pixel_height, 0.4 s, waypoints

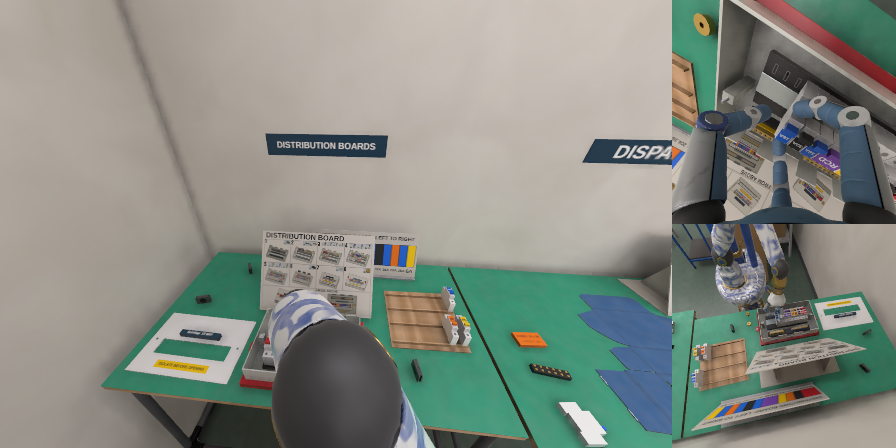R -26 639 377, 23 95 21, -97 20 16, 40, tips 0 -25 144, 25 5 140, -32 11 146. Base. Camera 721, 0 51 86, 100 0 0

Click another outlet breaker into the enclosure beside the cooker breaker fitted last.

R327346080502500498500t500492502i504506505m505501499 B500500500
